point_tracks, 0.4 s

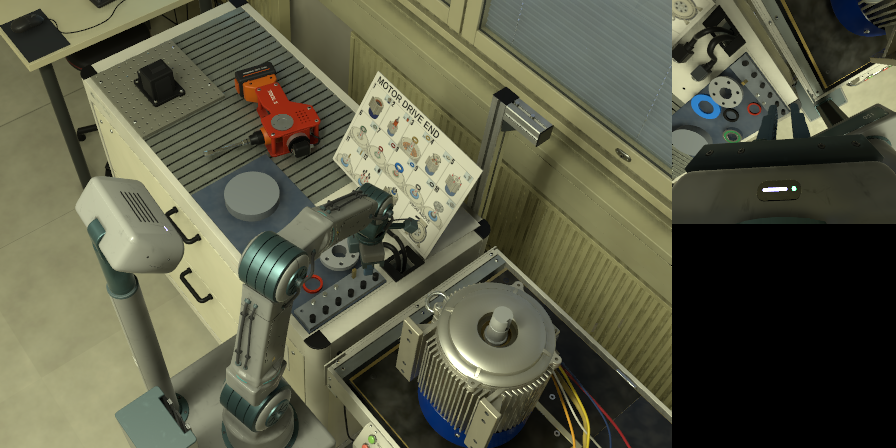R 70 92 1841, -1 59 80, 16 80 -59, 18. Base. Camera 1798, 2 -59 -81
0: (368.6, 233.0, 1.744)
1: (364.6, 257.3, 1.852)
2: (367.7, 271.5, 1.830)
base: (0.000, 0.000, 0.000)

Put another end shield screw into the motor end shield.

0: (351.4, 241.8, 1.799)
1: (345.7, 265.3, 1.905)
2: (353.7, 277.9, 1.886)
